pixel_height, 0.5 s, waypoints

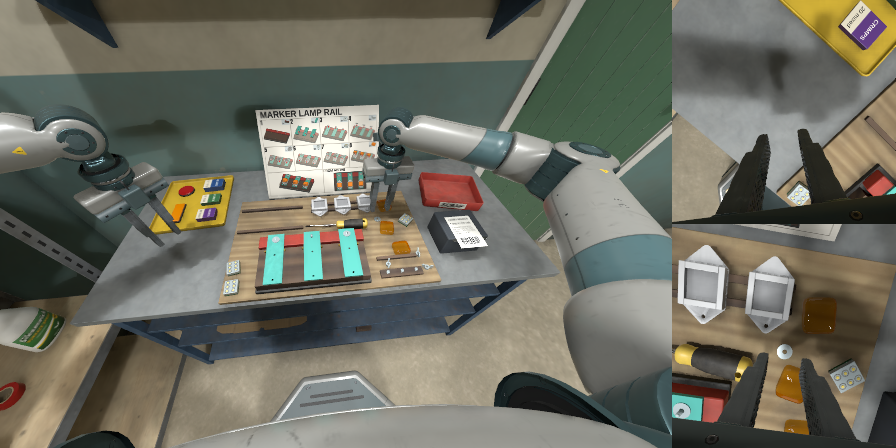R 141 506 514, 0 100 -1, 99 0 12, 37. L -416 433 340, 0 100 0, 53 0 85, 33. Base. Camera 581, 0 76 66, 100 0 0

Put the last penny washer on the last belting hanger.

R378214035500500500500 L165234148500501500500 B500500500
